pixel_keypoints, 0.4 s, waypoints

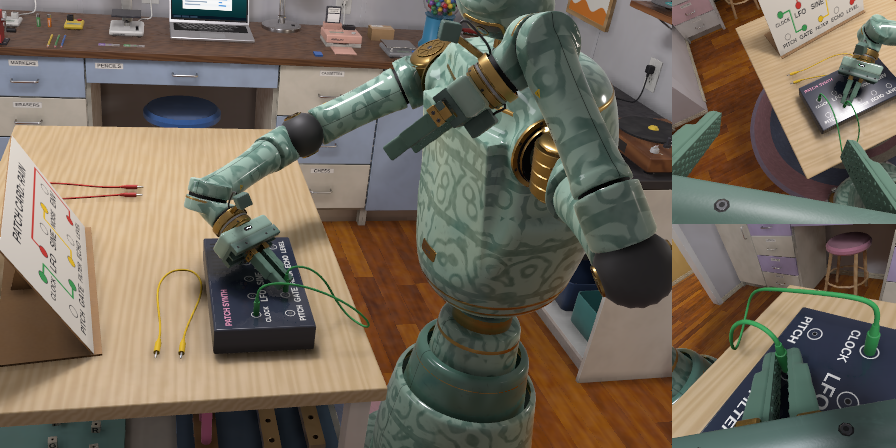R -95 98 1328, 66 71 -24, -61 33 -72, 9. L 94 -104 1001, -75 55 38, 34 -16 92, 110. Base. Camera 1604, 10 -87 -48

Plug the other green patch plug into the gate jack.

R402519504449588502441595507 L644299500582377500557387500 B500500500
